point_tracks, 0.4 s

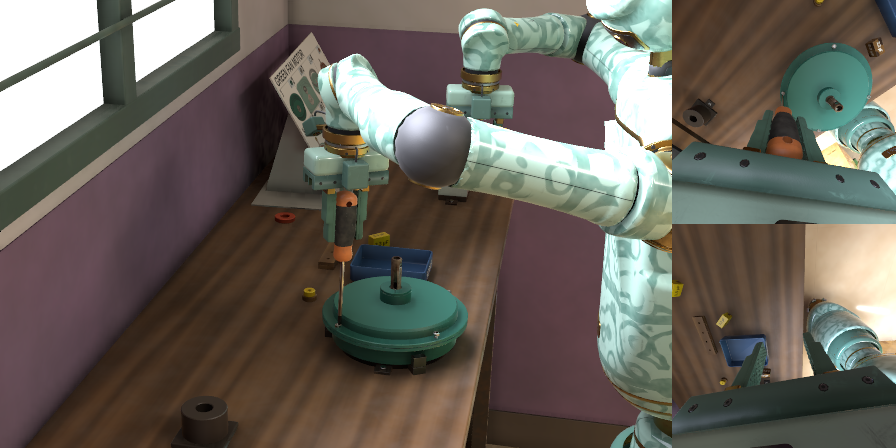R 244 -120 1951, -1 93 37, 100 3 -3, 52. L 10 10 1590, -4 93 36, 93 -9 35, 31. Base. Camera 801, 1 -93 -37
0: (479.4, 87.0, 1.907)
1: (454.3, 153.5, 1.952)
2: (496.0, 154.6, 1.950)
10: (346.0, 149.0, 1.548)
11: (358.9, 228.2, 1.599)
12: (325.2, 231.6, 1.581)
base: (0.000, 0.000, 0.000)

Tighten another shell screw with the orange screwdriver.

0: (478.8, 87.1, 1.907)
1: (453.9, 153.7, 1.953)
2: (495.5, 154.7, 1.950)
10: (346.2, 154.7, 1.548)
11: (358.4, 236.6, 1.588)
12: (328.9, 233.8, 1.595)
